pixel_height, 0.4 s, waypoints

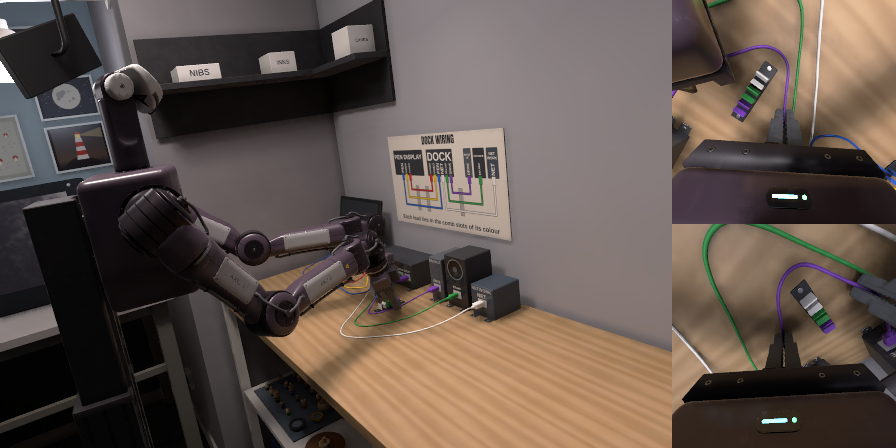R 90 525 1206, 31 94 14, 9 -18 98, 2. L 44 525 1311, -8 98 -16, -87 1 49, 3. Base. Camera 554, -3 22 98, 99 15 0

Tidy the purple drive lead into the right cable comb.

R395302033500500500498 L376291032500500500497 B500500500
